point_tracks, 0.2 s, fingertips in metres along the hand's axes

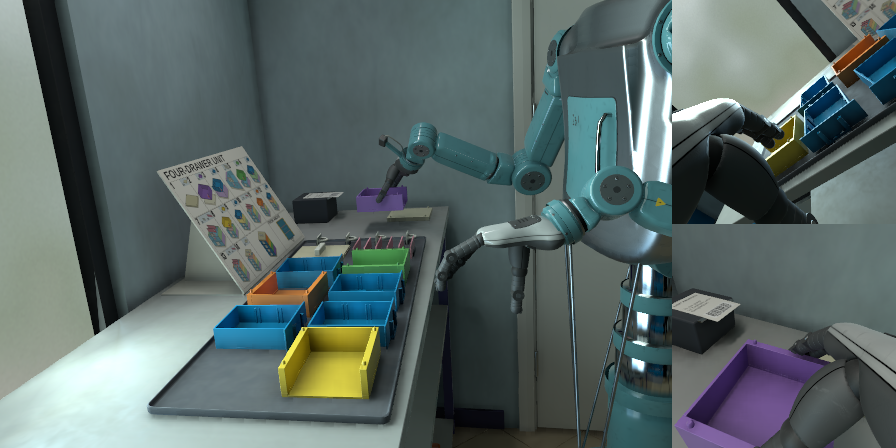R 129 -80 1501, -49 81 33, 23 -24 94, 96, tips 16 -14 122, 22 112 120, 4 112 123. L 208 100 792, -33 91 23, 94 33 6, 96, tips 15 12 123, 21 -106 124, 4 -106 125. Base. Camera 1184, -9 -97 -23
0: (405.1, 157.0, 1.462)
1: (378.7, 198.3, 1.446)
2: (385.0, 190.1, 1.556)
3 thumb: (0.016, -0.014, 0.122)
4 index: (0.022, 0.112, 0.120)
5 middle: (0.004, 0.112, 0.123)
10: (512.4, 215.8, 0.764)
11: (515.7, 304.7, 0.795)
12: (441.4, 278.9, 0.788)
13 thumb: (0.015, 0.012, 0.123)
14 index: (0.021, -0.106, 0.124)
15 middle: (0.004, -0.106, 0.125)
base: (0.000, 0.000, 0.000)

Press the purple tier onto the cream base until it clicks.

0: (416.1, 155.8, 1.499)
1: (390.2, 196.0, 1.485)
2: (396.1, 188.2, 1.594)
3 thumb: (0.016, 0.023, 0.125)
4 index: (0.020, 0.075, 0.126)
5 middle: (0.005, 0.092, 0.125)
10: (512.4, 215.7, 0.764)
11: (515.6, 304.6, 0.795)
12: (441.3, 278.8, 0.788)
